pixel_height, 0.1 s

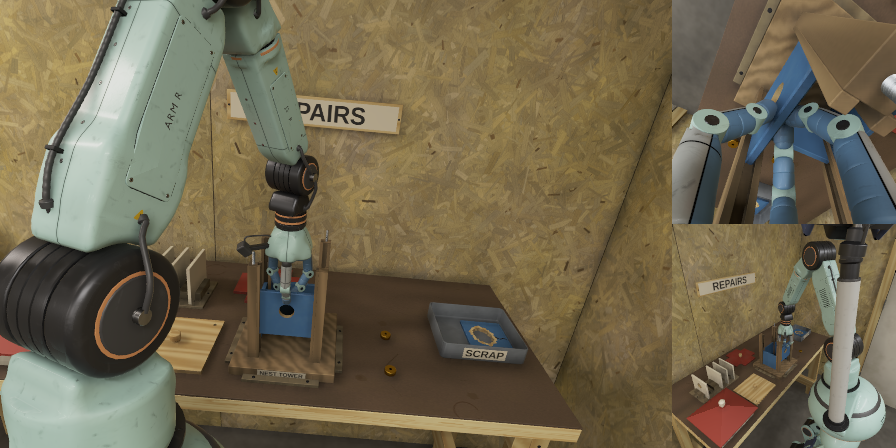R -61 433 682, 1 100 0, 1 0 100, 4, tips 0 -15 147, 5 4 145, -8 4 144. Base. Camera 610, 3 37 93, 100 -9 0

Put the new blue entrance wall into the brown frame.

R286307141501500500497t500521488i494485492m503489496
